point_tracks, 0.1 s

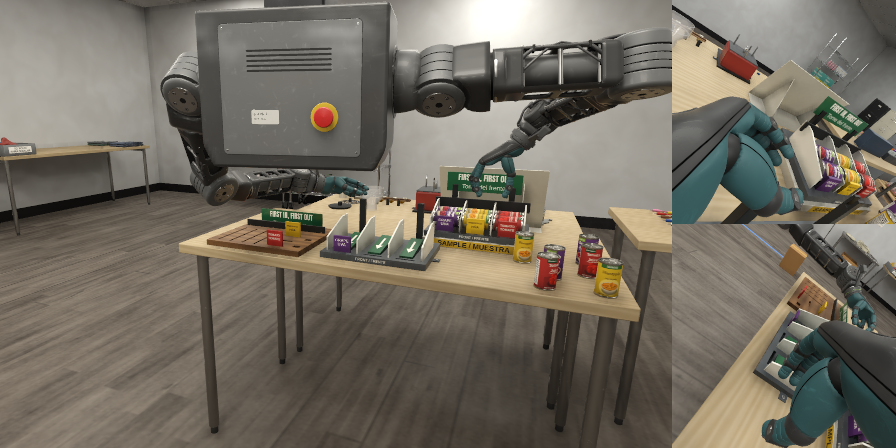R 406 -82 1160, 0 97 24, -94 -9 34, 49, tips 15 15 124, 21 79 126, 4 79 125, -13 79 122. L 88 -111 1513, 88 39 -28, -39 22 -90, 33, tips 15 -23 124, 24 -71 125, 6 -71 125, -10 -40 66. Base. Camera 431, 0 -97 -24
0: (495.1, 144.7, 1.131)
1: (504.9, 192.2, 1.148)
2: (477.1, 190.6, 1.172)
3: (0.015, 0.015, 0.124)
4: (0.021, 0.079, 0.126)
5: (0.004, 0.079, 0.125)
6: (-0.013, 0.079, 0.122)
10: (330.0, 177.5, 1.547)
11: (358.1, 191.4, 1.489)
12: (363.4, 189.1, 1.537)
13: (0.015, -0.023, 0.124)
14: (0.024, -0.071, 0.125)
15: (0.006, -0.071, 0.125)
16: (-0.010, -0.040, 0.066)
base: (0.000, 0.000, 0.000)

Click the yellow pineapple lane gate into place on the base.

0: (495.1, 144.7, 1.131)
1: (505.0, 192.2, 1.148)
2: (477.2, 190.5, 1.172)
10: (330.2, 179.8, 1.548)
11: (358.4, 193.8, 1.490)
12: (363.6, 191.4, 1.538)
16: (-0.010, -0.040, 0.067)
